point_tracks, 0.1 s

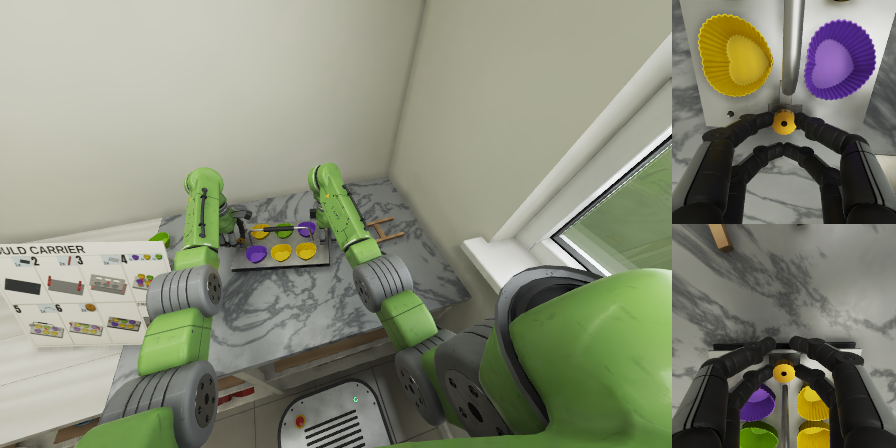R -30 42 798, 0 65 76, 8 76 -65, 13, tips 18 -16 145, 18 14 145, -18 18 146, -18 -19 147. L -350 59 785, 0 66 75, 8 75 -66, 18, tips 19 17 145, 18 -17 146, -18 -5 142, -18 5 142. Base. Head -17 49. Camera 676, 0 -65 -76
0: (325.8, 211.7, 0.707)
1: (326.5, 231.2, 0.809)
2: (326.9, 238.6, 0.788)
3: (0.018, -0.016, 0.145)
4: (0.018, 0.014, 0.145)
5: (-0.018, 0.018, 0.146)
6: (-0.018, -0.019, 0.147)
10: (221.9, 216.7, 0.694)
11: (233.9, 244.3, 0.772)
12: (236.2, 235.7, 0.797)
13: (0.019, 0.017, 0.145)
14: (0.018, -0.017, 0.146)
15: (-0.018, -0.005, 0.142)
16: (-0.018, 0.005, 0.142)
base: (0.000, 0.000, 0.000)
head: (-0.295, 0.853)

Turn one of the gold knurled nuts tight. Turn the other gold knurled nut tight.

0: (325.0, 213.7, 0.702)
1: (327.4, 234.8, 0.799)
2: (324.8, 238.9, 0.787)
3: (0.018, 0.006, 0.134)
4: (0.018, -0.016, 0.128)
5: (-0.018, -0.017, 0.126)
6: (-0.018, 0.017, 0.127)
10: (222.6, 214.4, 0.699)
11: (233.4, 240.0, 0.783)
12: (237.9, 235.2, 0.797)
13: (0.019, -0.006, 0.134)
14: (0.018, 0.017, 0.127)
15: (-0.018, 0.019, 0.127)
16: (-0.018, -0.019, 0.127)
